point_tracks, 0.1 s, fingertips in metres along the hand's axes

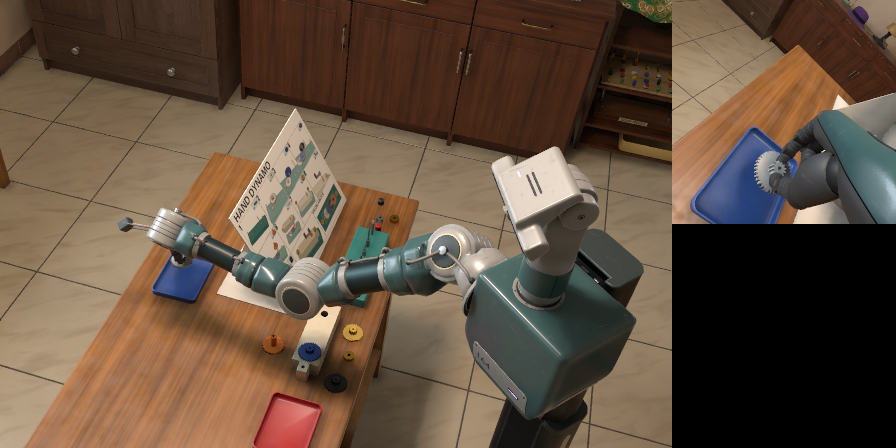R -359 73 1889, -7 70 71, 14 -69 71, 2, tips 15 35 124, 16 60 125, 7 45 64, -10 42 57, -22 41 52. Base. Camera 1481, 6 -71 -70
0: (177.3, 217.9, 1.804)
1: (179.5, 257.9, 1.881)
2: (182.1, 251.1, 1.896)
3 thumb: (0.015, 0.035, 0.124)
4 index: (0.016, 0.060, 0.125)
5 middle: (0.007, 0.045, 0.064)
6 ring: (-0.010, 0.042, 0.057)
7 little: (-0.022, 0.041, 0.052)
base: (0.000, 0.000, 0.000)

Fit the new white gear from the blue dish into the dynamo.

0: (176.4, 210.0, 1.786)
1: (178.8, 250.3, 1.864)
2: (181.3, 244.1, 1.878)
3 thumb: (0.015, 0.042, 0.122)
4 index: (0.017, 0.053, 0.123)
5 middle: (0.007, 0.045, 0.063)
